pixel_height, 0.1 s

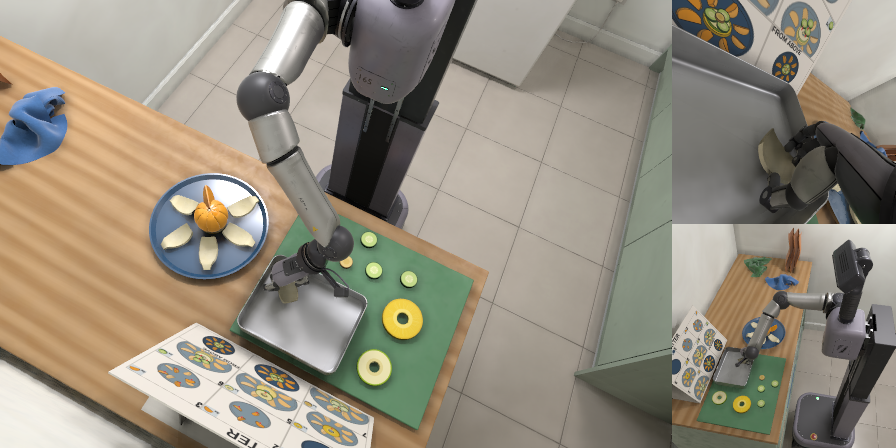R -13 993 306, 0 100 0, -97 0 -23, 21, tips 13 16 91, 14 62 92, 5 37 58, -8 35 51. Base. Camera 1016, 9 90 42, 100 -10 0

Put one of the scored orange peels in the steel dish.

R286288013500500500485t500505499i500495499m500500501r500500500 B500500500
